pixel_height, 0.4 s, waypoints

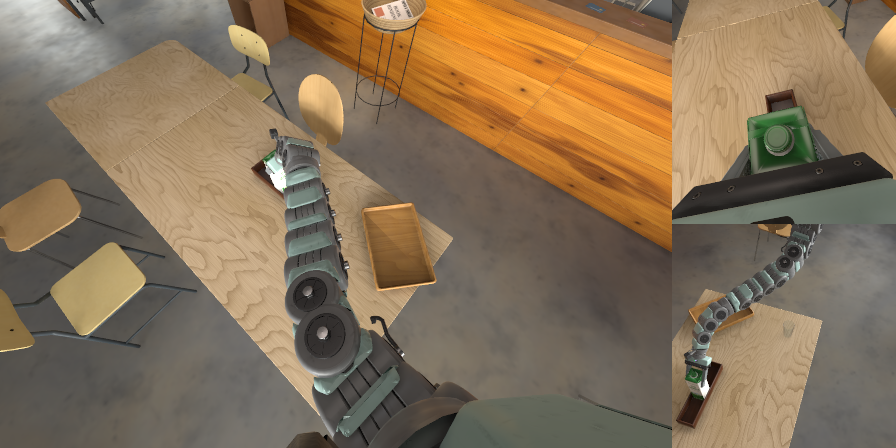R -245 767 586, -43 82 38, 67 0 74, 66. Base. Camera 943, 0 92 39, 100 0 0

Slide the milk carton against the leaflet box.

R275164179500500500490 B500500500
